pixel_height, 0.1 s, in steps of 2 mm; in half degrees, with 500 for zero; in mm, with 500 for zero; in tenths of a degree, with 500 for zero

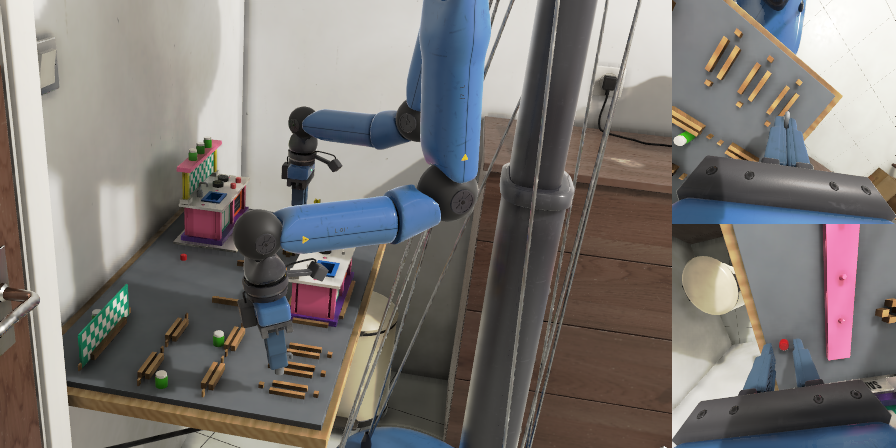R -42 734 1762, 0 100 0, -18 0 -98, 28. L -47 693 1034, 16 99 4, 29 -1 -96, 4. Base. Camera 1536, 3 40 92, 100 -7 0

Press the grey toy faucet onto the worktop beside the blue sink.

R298208401 L282333430501509499496 B500500500
